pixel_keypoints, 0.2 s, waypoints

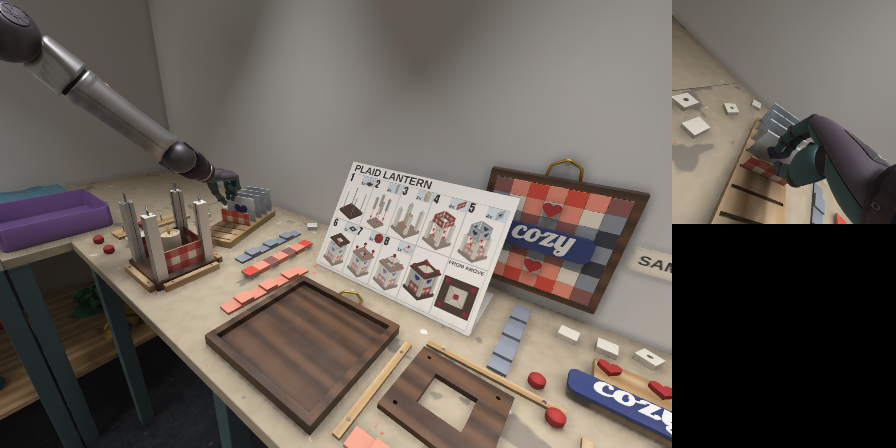R -348 -80 1008, 8 77 63, 39 -61 69, 12, tips 15 34 124, 24 60 125, 6 61 126, -10 40 66, -22 39 59. Base. Camera 466, 4 -91 -41

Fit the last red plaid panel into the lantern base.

R382420508392470516396464509t500500500i500500500m500500500l500500500 B500500500
